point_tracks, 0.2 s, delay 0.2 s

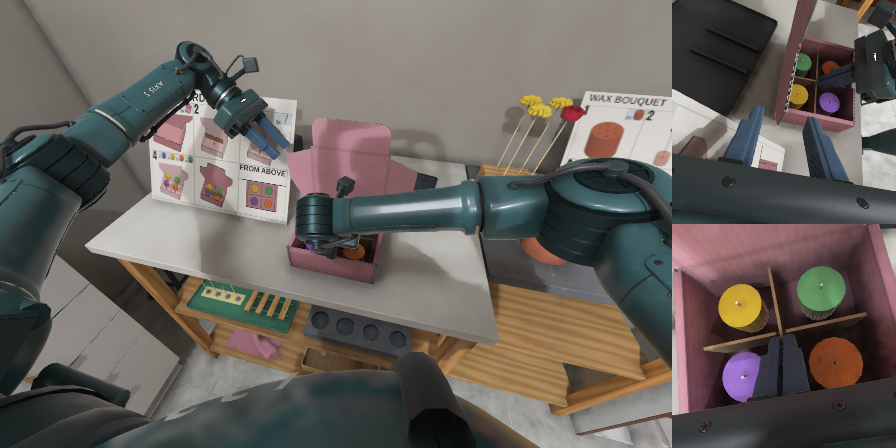R 2 33 572, 14 19 97, 97 16 -17, 2. L -126 -166 561, 69 64 35, -26 66 -70, 40. Base. Head 16 44. Camera 477, 0 -72 -70
0: (326.7, 228.7, 0.455)
1: (331.0, 236.9, 0.574)
2: (340.6, 238.5, 0.570)
10: (231.4, 102.5, 0.520)
11: (271.1, 153.1, 0.540)
12: (282.7, 140.4, 0.582)
base: (0.000, 0.000, 0.000)
head: (0.272, 0.772)

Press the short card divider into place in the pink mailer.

0: (326.1, 229.1, 0.454)
1: (331.6, 237.3, 0.573)
2: (340.6, 239.1, 0.569)
10: (231.4, 102.4, 0.520)
11: (271.1, 153.1, 0.540)
12: (282.7, 140.4, 0.582)
head: (0.270, 0.773)
